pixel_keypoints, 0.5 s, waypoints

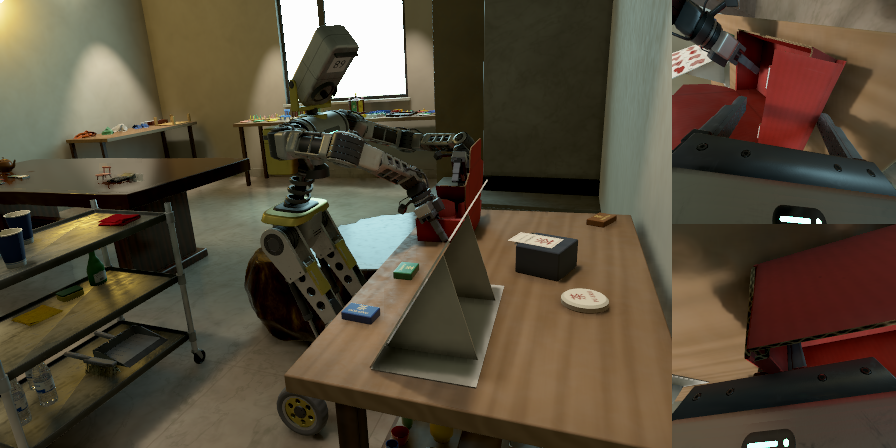R 332 37 1535, 52 86 5, 40 -30 87, 9. L 419 -123 1732, -23 85 -48, 31 53 79, 99. Base. Camera 537, -8 -95 -30

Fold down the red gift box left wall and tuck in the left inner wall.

R587472503606522505608518500 L623411493620468486616428486 B500500500
